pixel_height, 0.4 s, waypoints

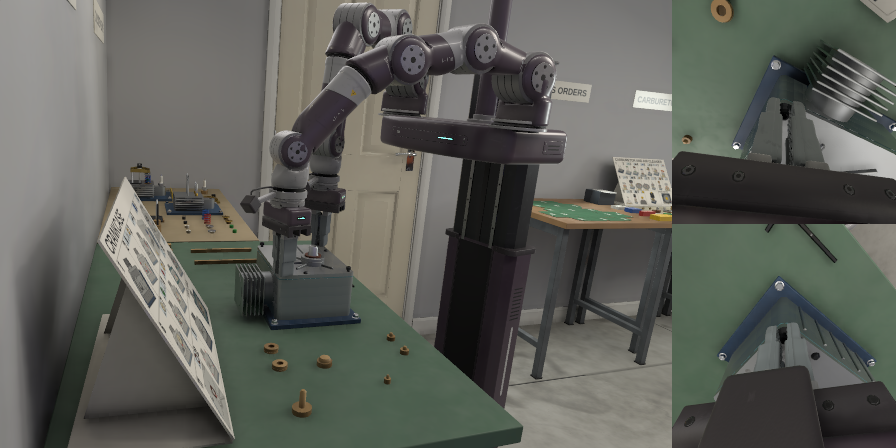R -12 312 1160, 0 100 0, 94 0 -33, 8. L -74 313 941, 0 100 0, -61 0 80, 11. Base. Camera 426, 2 23 97, 100 -8 0

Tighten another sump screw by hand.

R319239113500497500515 L282267113500497500512 B500500500
